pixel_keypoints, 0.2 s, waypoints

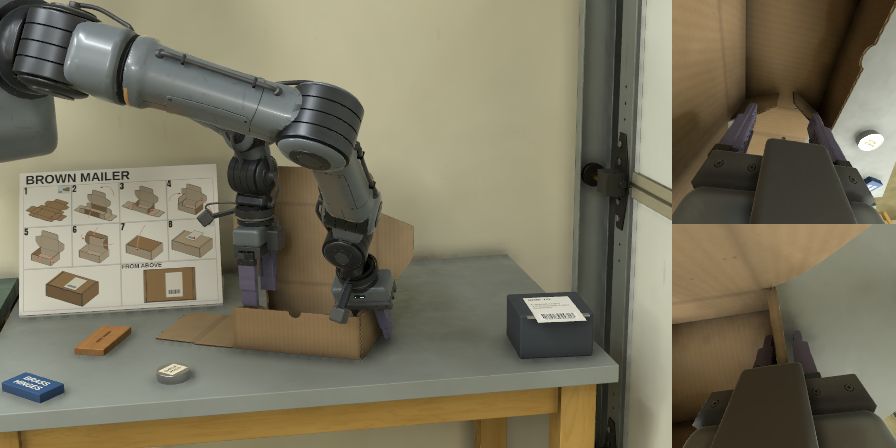R 70 178 1772, 25 72 65, 95 -4 -31, 26. L -132 116 1801, 3 96 27, -31 26 -91, 74. Base. Camera 1471, -3 -97 -26

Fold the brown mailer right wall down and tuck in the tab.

R520600499527669500549669501 L417510501412622504430595501 B500500500
